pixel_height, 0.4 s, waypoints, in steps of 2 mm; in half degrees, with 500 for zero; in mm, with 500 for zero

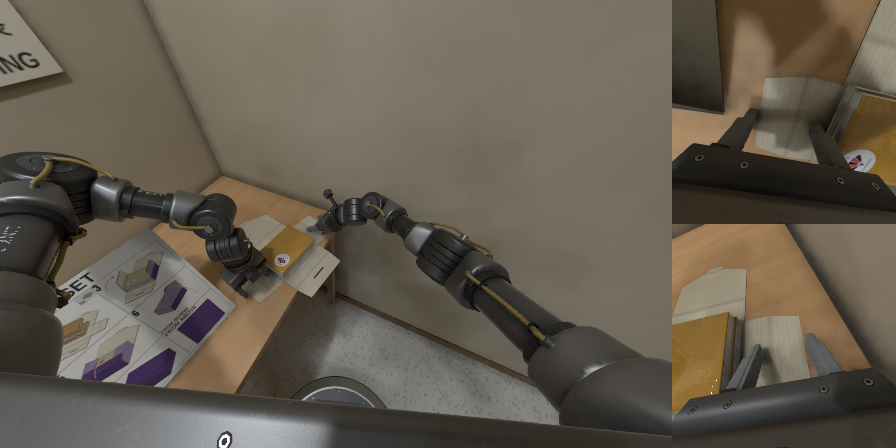R -77 628 551, -65 66 37, 53 4 85, 60. L -246 631 312, 2 100 3, 57 -4 82, 74. Camera 1465, 0 75 66, 100 0 0

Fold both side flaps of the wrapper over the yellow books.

R313223418499500500500 L256281417500500499499
